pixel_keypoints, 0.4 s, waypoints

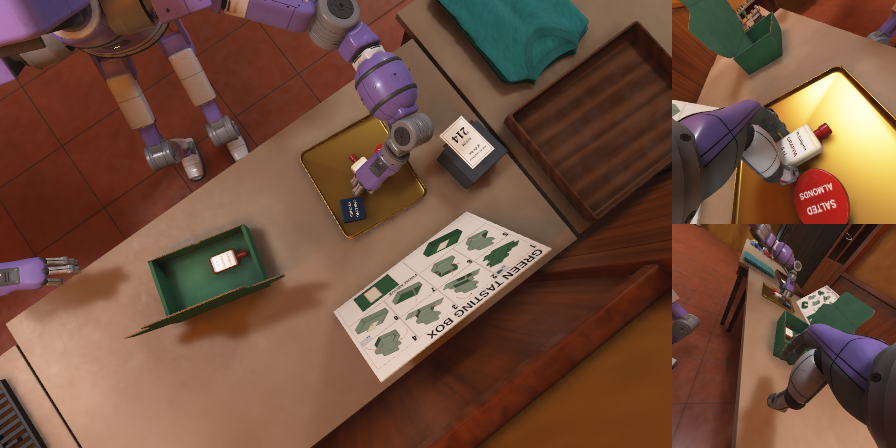R -612 102 1038, 17 12 98, 97 -21 -14, 58, tips 15 11 124, 24 83 126, 6 83 125, -10 40 66. L 86 -119 1189, 6 9 99, 75 -66 1, 48, tips 15 -15 125, 24 -78 125, 6 -78 125, -10 -40 66. Base. Camera 1179, 0 -15 -99

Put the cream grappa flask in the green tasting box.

R178566500208573500240563500t500500500i500500500m500500500r500500500 L534413500541419500527437501t501482497i499507499m500507498r500500497 B500500500
